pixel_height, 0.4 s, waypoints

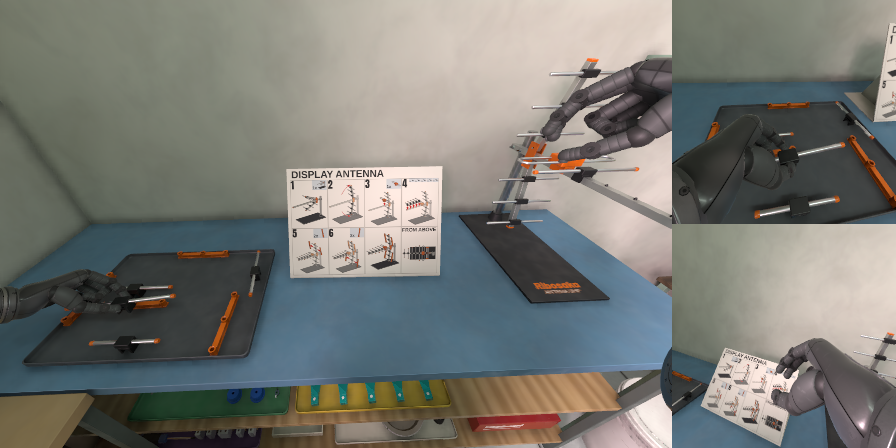R 285 94 306, -60 72 35, -5 -47 88, 24, tips 15 28 124, 24 66 125, 6 66 125, -10 40 66, -22 39 59. L -473 424 322, 63 77 11, 18 0 -98, 7, tips 15 -32 124, 16 -64 125, 6 -44 69, -9 -40 61, -21 -39 55. Base. Head 9 29. Camera 517, -1 58 82, 100 2 0

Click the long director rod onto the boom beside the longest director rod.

R563140423500500500501t500500500m500500500r500500499l500500500 L147284136500501499493t501488496i501512496m500500496r499499496l500499497 B500500500 E500500
